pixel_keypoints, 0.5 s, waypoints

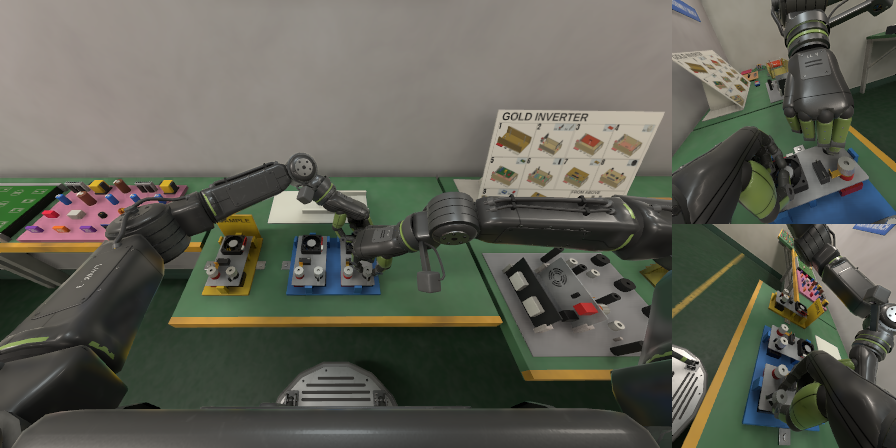R 70 103 500, 0 64 77, -95 -24 20, 6, tips 14 32 125, 16 61 126, 7 44 65, -10 41 58, -21 40 52. L 51 48 562, 14 89 43, -99 13 6, 0, tips 17 -38 105, 19 -56 108, 6 -44 74, -10 -40 66, -21 -39 60. Base. Head 0 50. Camera 503, 0 -64 -77

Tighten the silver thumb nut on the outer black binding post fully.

R537519501534569499527564502t504515495i502487496m500500498r500502498l500502498 L514463509514531508524528508t497502503i500500500m500500500r500500500l500500500
